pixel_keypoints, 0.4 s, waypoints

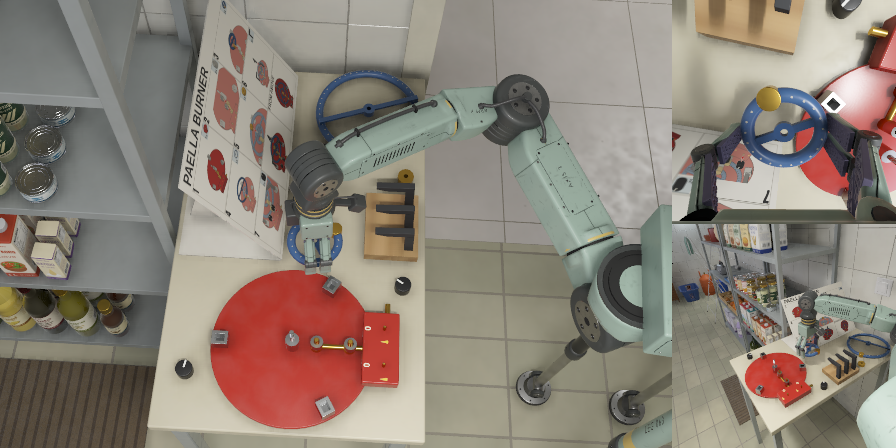R -39 30 1373, -3 44 90, 14 89 -44, 97. Camera 1323, 3 -44 -90

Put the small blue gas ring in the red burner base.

R454595418467593424445680425
